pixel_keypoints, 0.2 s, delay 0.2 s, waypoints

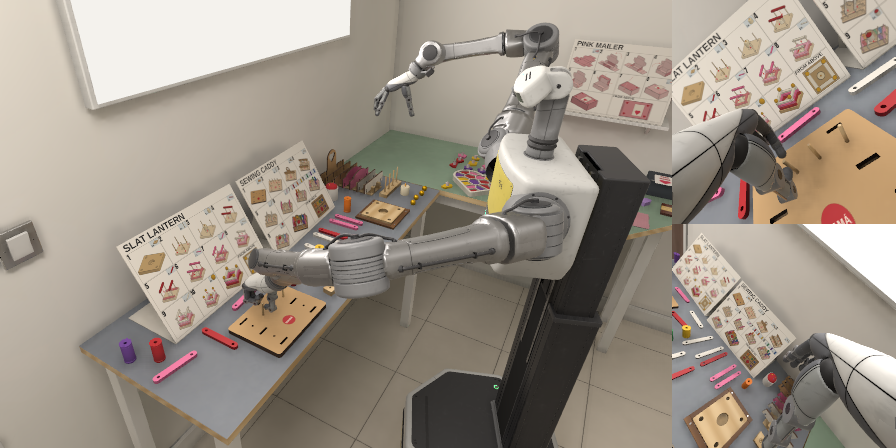R 210 -399 1614, -2 85 52, -99 -9 12, 104, tips 9 -10 133, 25 112 135, 7 113 135, -11 113 131. L -209 232 1275, -7 83 56, 86 34 -39, 6, tips 17 -35 122, 18 -67 124, 7 -47 80, -11 -43 71. Base. Camera 1720, 2 -85 -52

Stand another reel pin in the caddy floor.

R560282500575334500540331500 L428562496t500500500i500501500m500500500r500500499 B500500500
